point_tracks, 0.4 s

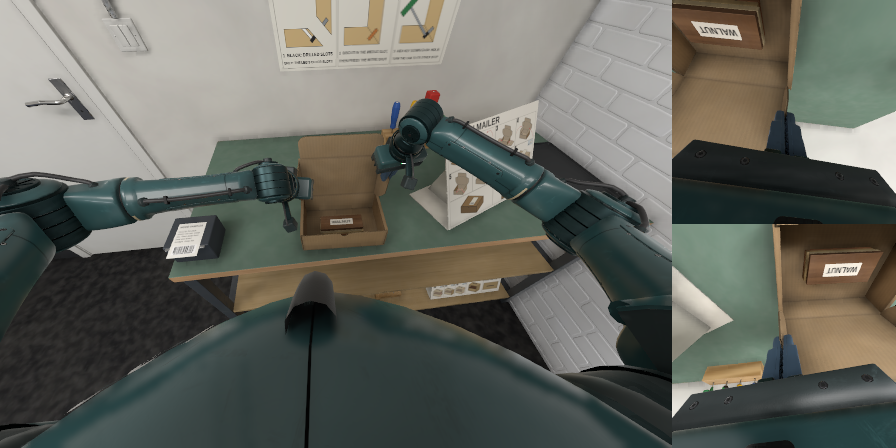R 136 -131 608, -8 26 96, -96 22 -14, 2. L -105 -92 606, 5 -9 99, -100 -8 4, 2. Base. Head -4 51. Camera 584, 0 -62 -78
0: (401.5, 149.5, 0.493)
1: (388.9, 174.1, 0.610)
2: (381.4, 175.6, 0.607)
10: (284.3, 185.7, 0.486)
11: (292.3, 188.6, 0.606)
12: (300.3, 189.2, 0.605)
base: (0.000, 0.000, 0.000)
head: (-0.078, 0.899)

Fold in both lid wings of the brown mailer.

0: (395.3, 183.4, 0.487)
1: (385.9, 189.0, 0.607)
2: (378.5, 189.0, 0.606)
10: (303.1, 215.9, 0.500)
11: (299.3, 201.4, 0.610)
12: (306.6, 200.4, 0.611)
